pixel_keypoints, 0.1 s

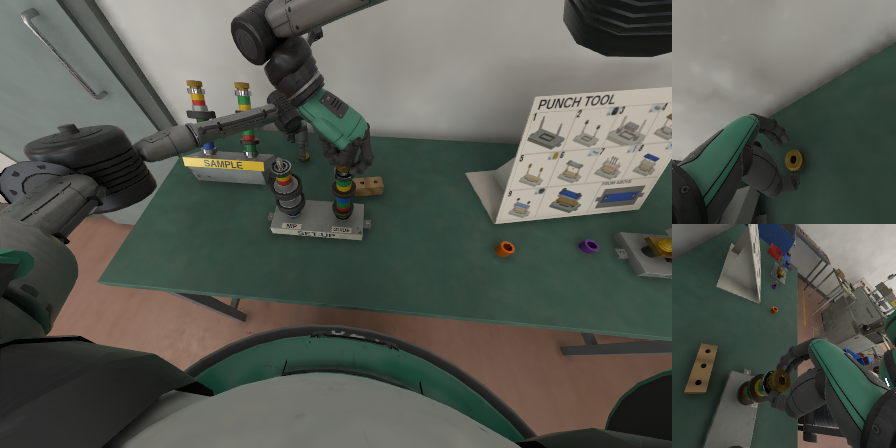R 17 -117 429, 1 53 85, 93 30 -20, 31, tips 17 22 124, 24 69 126, 6 67 125, -10 43 56, -22 42 51. L -104 -238 711, 1 52 85, 8 85 -52, 50, tips 15 -14 124, 24 -79 125, 6 -79 125, -10 -40 66, -21 -39 59. Base. Head 8 55. Camera 526, -1 -52 -85

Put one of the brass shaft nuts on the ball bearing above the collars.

R510315503493409489522406517t500498500i500502500m500502500r500500500l501499501 L461334501467400497466375504t500501500i500500500m500500500r500500500l500500499 B500500500
